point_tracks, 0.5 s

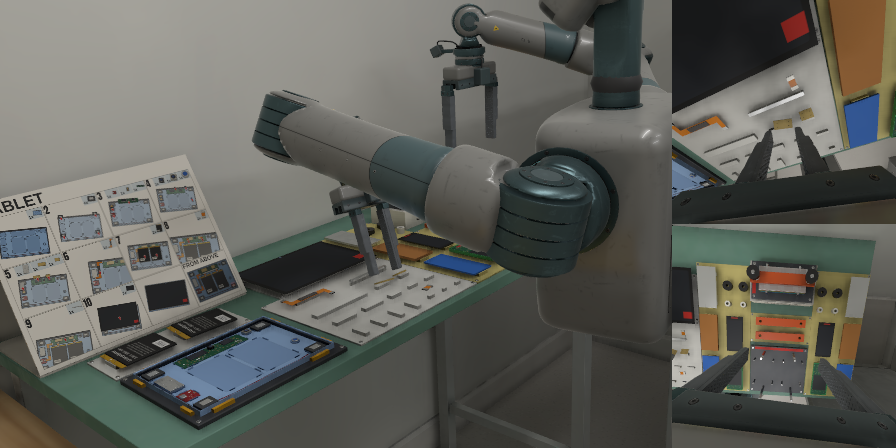R 307 -195 1733, 8 95 29, 76 -25 60, 128. L 93 81 1467, 26 96 -6, 87 -20 45, 41. Base. Camera 548, -8 -95 -29
0: (469.0, 83.9, 1.698)
1: (448.5, 143.1, 1.689)
2: (491.1, 131.5, 1.778)
10: (367.0, 205.1, 1.475)
11: (396.5, 261.7, 1.481)
12: (369.9, 268.9, 1.453)
base: (0.000, 0.000, 0.000)

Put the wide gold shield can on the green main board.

0: (468.9, 84.0, 1.698)
1: (448.5, 143.3, 1.689)
2: (491.1, 131.5, 1.778)
10: (365.8, 214.3, 1.486)
11: (395.1, 270.5, 1.491)
12: (368.7, 277.8, 1.464)
